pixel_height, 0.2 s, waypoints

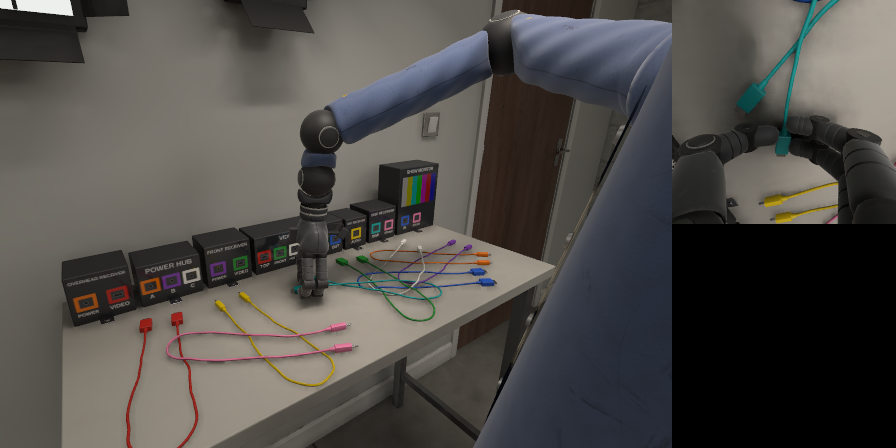R -68 419 740, -10 99 -3, 31 0 -95, 8, tips 0 -17 158, 15 11 159, -15 16 160. Base. Camera 423, 0 33 95, 100 0 0

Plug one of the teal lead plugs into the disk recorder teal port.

R305290004500500500514t500492501i500512501m500507500 B500500500
